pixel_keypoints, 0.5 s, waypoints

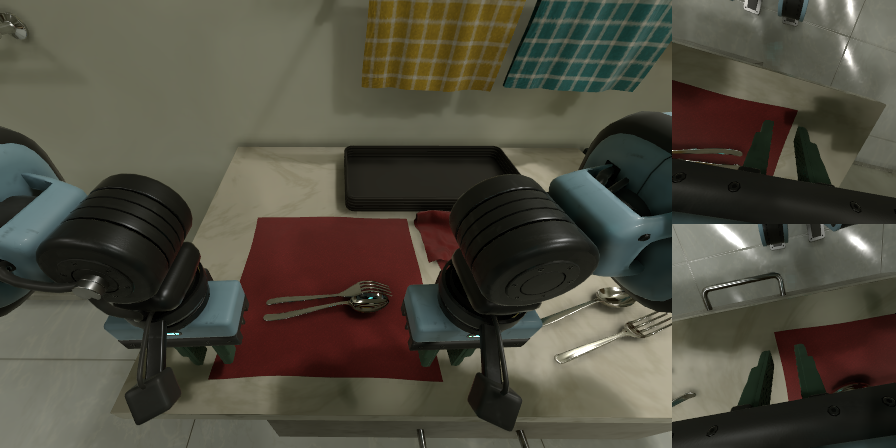R 127 158 350, 1 71 71, -100 3 -1, 25. L -151 158 353, 0 71 70, -100 3 -3, 25. Base. Head 0 45. Camera 1203, 0 -71 -71

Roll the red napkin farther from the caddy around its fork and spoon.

R626648493614716493577715496 L347644492365713496402713493 B500500500
